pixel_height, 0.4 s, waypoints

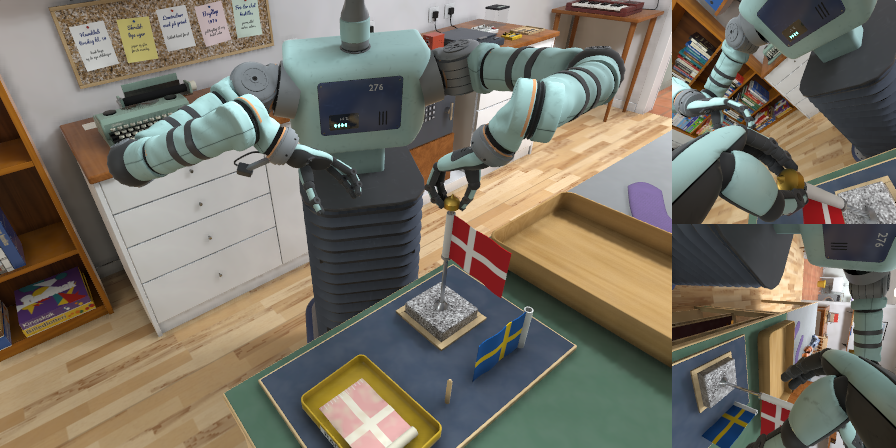R -24 413 660, 44 72 -53, 73 6 68, 70, tips 13 -2 105, 17 81 106, 3 81 105. L 168 408 627, 0 100 0, 86 0 -51, 18, tips 14 -24 104, 20 -53 105, 6 -55 105. Base. Camera 689, -4 57 82, 100 6 0

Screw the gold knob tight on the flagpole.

R336199276500500500499t500500500i500500500m500500500 L451201281500603500485t500487496i499506498m499508497 B500500500
